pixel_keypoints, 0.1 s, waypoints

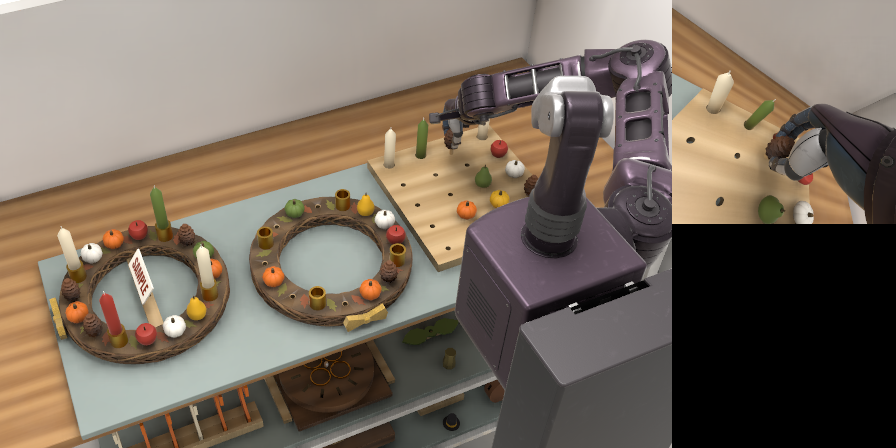R 226 -166 1670, 1 69 73, -13 -72 68, 23, tips 12 23 104, 20 59 105, 5 58 105, -8 34 49, -18 34 44. Base. Camera 2074, -1 -69 -72

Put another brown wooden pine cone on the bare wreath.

R582314485579395488577380482t503523492i498487496m499488495r500500500l500501499 B500500500
